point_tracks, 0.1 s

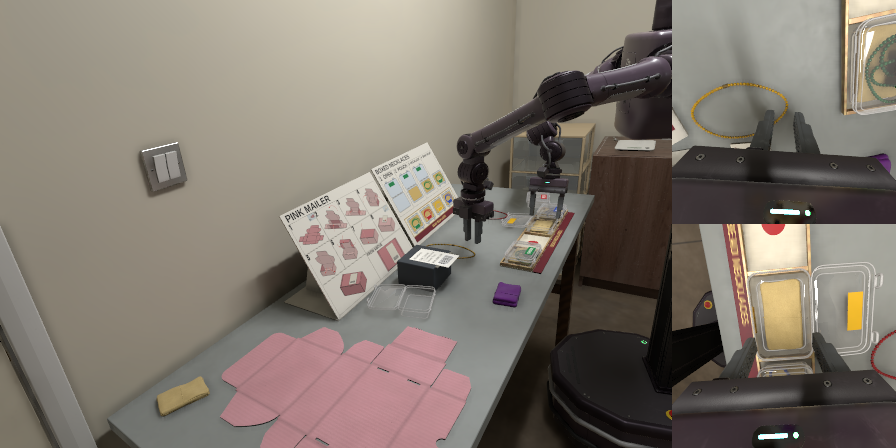R 711 -36 1412, -3 98 19, -79 -14 59, 71. L 418 42 1265, 12 92 37, 60 23 -77, 24. Base. Camera 605, -11 -93 -36
0: (548.3, 177.1, 1.389)
1: (558.7, 214.1, 1.385)
2: (529.7, 210.9, 1.439)
10: (471.9, 199.7, 1.221)
11: (478.1, 238.7, 1.248)
12: (465.7, 235.0, 1.282)
base: (0.000, 0.000, 0.000)

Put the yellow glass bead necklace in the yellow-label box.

0: (548.4, 177.1, 1.389)
1: (558.8, 214.1, 1.385)
2: (529.7, 210.8, 1.439)
10: (472.5, 199.6, 1.222)
11: (478.5, 238.7, 1.248)
12: (466.0, 235.0, 1.282)
